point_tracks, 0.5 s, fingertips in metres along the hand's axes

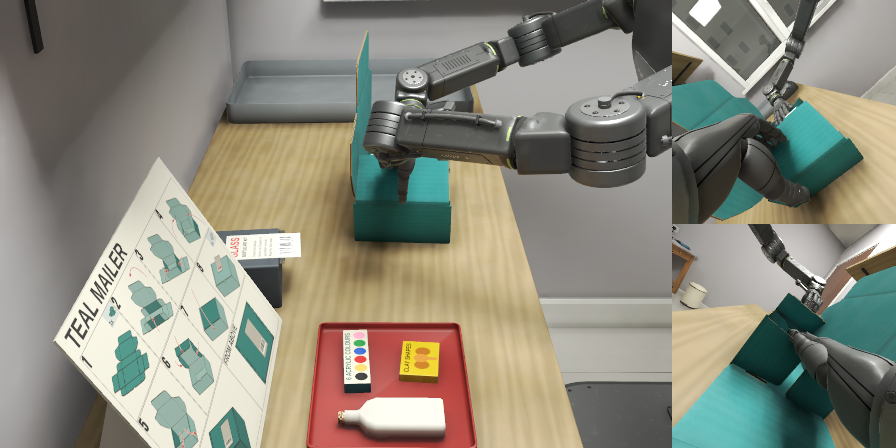R 153 -102 1695, 4 100 -2, -22 -1 -98, 22, tips 40 89 63, 22 120 81, 3 127 88, -15 122 82, -34 105 70. L 108 -69 1402, 6 72 69, -10 69 -72, 65, tips 13 -1 104, 17 -78 106, 3 -80 105, -10 -79 102, -22 -69 93. Camera 719, -3 -89 -46
0: (411.6, 108.5, 1.697)
1: (415.7, 171.1, 1.715)
2: (412.8, 169.7, 1.674)
3 thumb: (0.040, 0.089, 0.063)
4 index: (0.022, 0.120, 0.081)
5 middle: (0.003, 0.127, 0.088)
6 ring: (-0.015, 0.122, 0.082)
7 little: (-0.034, 0.105, 0.070)
10: (402.2, 119.5, 1.320)
11: (401.4, 197.7, 1.372)
12: (403.6, 162.7, 1.433)
13 thumb: (0.013, -0.001, 0.104)
14 index: (0.017, -0.078, 0.106)
15 middle: (0.003, -0.080, 0.105)
16 ring: (-0.010, -0.079, 0.102)
17 little: (-0.022, -0.069, 0.093)

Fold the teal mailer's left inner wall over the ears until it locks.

0: (411.0, 112.0, 1.699)
1: (416.2, 174.3, 1.719)
2: (413.1, 173.1, 1.677)
3 thumb: (0.041, 0.088, 0.064)
4 index: (0.022, 0.120, 0.082)
5 middle: (0.003, 0.129, 0.085)
7 little: (-0.035, 0.099, 0.075)
10: (404.0, 131.9, 1.382)
11: (403.5, 202.4, 1.441)
12: (405.2, 175.7, 1.489)
13 thumb: (0.013, -0.011, 0.104)
14 index: (0.018, -0.069, 0.105)
15 middle: (0.003, -0.069, 0.105)
16 ring: (-0.010, -0.070, 0.102)
17 little: (-0.023, -0.067, 0.091)
